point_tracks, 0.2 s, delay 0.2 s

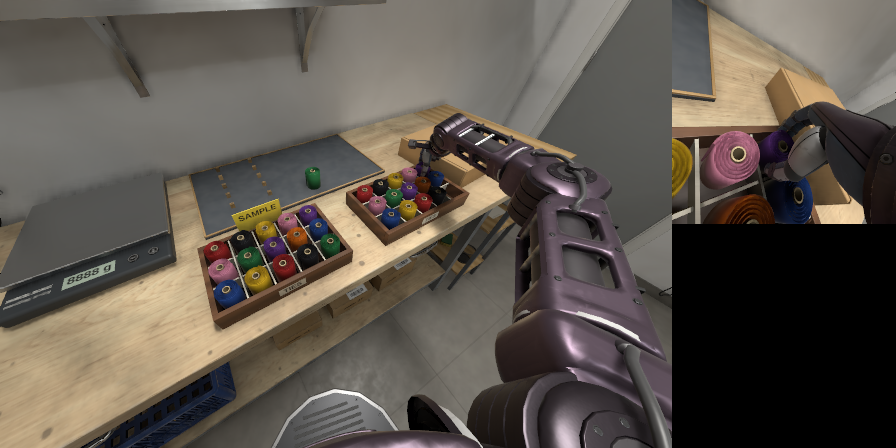R 277 -179 713, 1 62 79, 23 -77 60, 41, tips 12 11 104, 20 65 105, 5 65 106, -8 36 47, -18 35 43. Base. Camera 461, 0 -68 -73
0: (435.0, 131.4, 0.618)
1: (422.0, 172.8, 0.694)
2: (421.9, 161.0, 0.731)
3: (0.012, 0.011, 0.104)
4: (0.020, 0.065, 0.105)
5: (0.005, 0.065, 0.106)
6: (-0.008, 0.036, 0.047)
7: (-0.018, 0.035, 0.043)
base: (0.000, 0.000, 0.000)

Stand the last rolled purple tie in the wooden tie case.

0: (436.6, 125.8, 0.607)
1: (423.2, 170.1, 0.679)
2: (423.0, 155.4, 0.725)
3: (0.012, 0.005, 0.104)
4: (0.020, 0.073, 0.105)
5: (0.005, 0.074, 0.106)
6: (-0.008, 0.035, 0.050)
7: (-0.018, 0.034, 0.045)
